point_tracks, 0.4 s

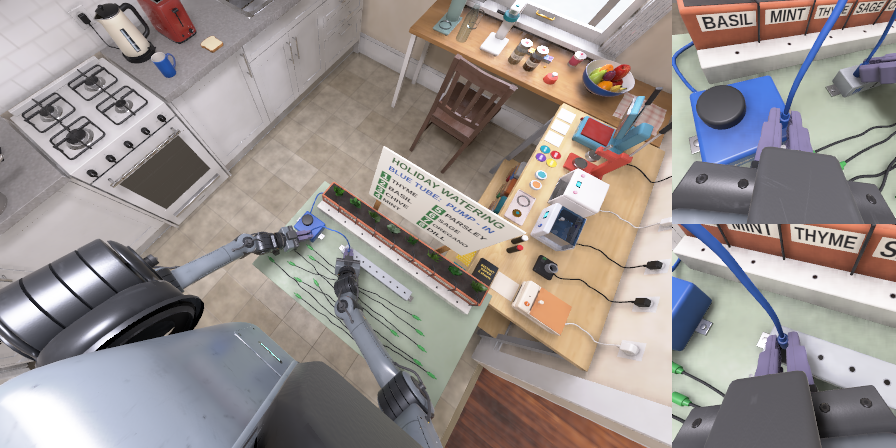R 55 124 965, 9 -49 87, 99 12 -4, 11. L -118 47 974, 78 -14 60, 38 88 -29, 11. Base. Camera 1890, 0 -31 -95
0: (346.3, 270.4, 0.861)
1: (344.0, 251.3, 0.966)
2: (351.3, 252.1, 0.964)
10: (282.3, 238.9, 0.901)
11: (309.1, 237.0, 0.969)
12: (306.7, 230.7, 0.978)
base: (0.000, 0.000, 0.000)

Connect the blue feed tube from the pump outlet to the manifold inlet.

0: (346.3, 270.2, 0.861)
1: (342.3, 250.8, 0.965)
2: (353.0, 252.1, 0.964)
10: (282.3, 238.7, 0.902)
11: (309.6, 238.1, 0.968)
12: (306.2, 229.2, 0.980)
